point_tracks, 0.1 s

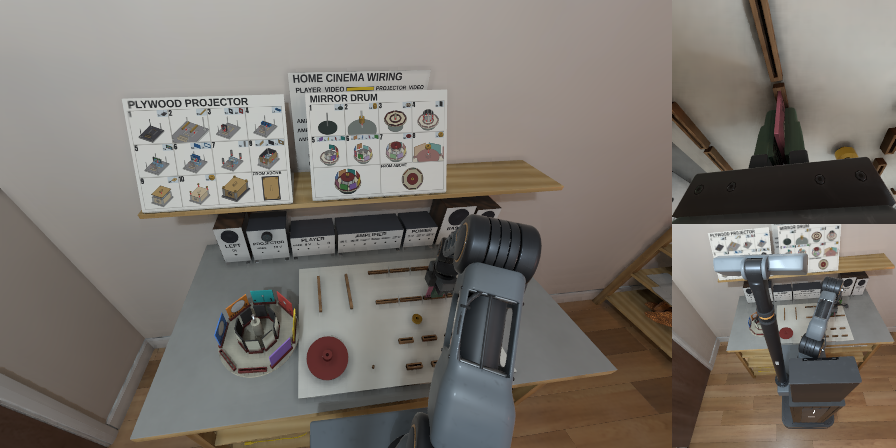R 330 223 837, 0 77 64, 11 63 -77, 7. Base. Head -6 39. Camera 740, 0 -78 -63
0: (445.1, 266.6, 0.761)
1: (433.5, 287.4, 0.847)
2: (436.8, 294.2, 0.827)
base: (0.000, 0.000, 0.000)
head: (-0.100, 0.682)

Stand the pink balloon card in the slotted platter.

0: (445.1, 266.6, 0.761)
1: (433.9, 288.3, 0.845)
2: (436.4, 293.4, 0.829)
